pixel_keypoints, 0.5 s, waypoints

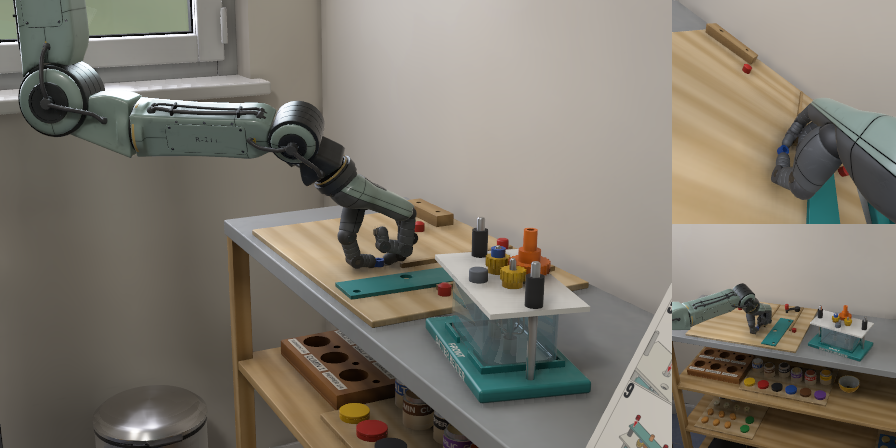R 70 67 1450, 6 95 30, 95 -15 28, 3, tips 23 39 128, 25 70 130, 8 53 81, -13 48 73. Camera 477, -1 -96 -28

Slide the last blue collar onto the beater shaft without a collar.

R544437489542552489553549488t500503499i500496498m500501494r500502495
